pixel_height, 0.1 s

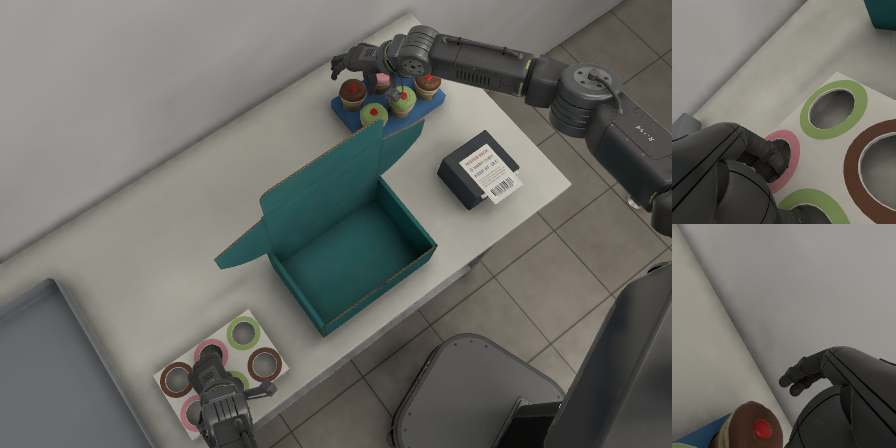R 42 1023 674, -12 99 6, -89 -14 43, 70, tips 13 -2 104, 20 80 106, 5 81 105, -9 34 55, -18 32 50. L -212 1118 92, 0 100 0, 59 0 -81, 21, tips 13 -22 105, 20 -55 106, 5 -55 105, -8 -34 56, -18 -32 50. Base. Camera 1139, 0 94 33, 100 -1 0

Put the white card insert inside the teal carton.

R353081116500500500499t500500500i500499500m500500500r500500500l500500500 L221371027500500500492t500496499i500502499m500503499r500500499l500500500 B500500500
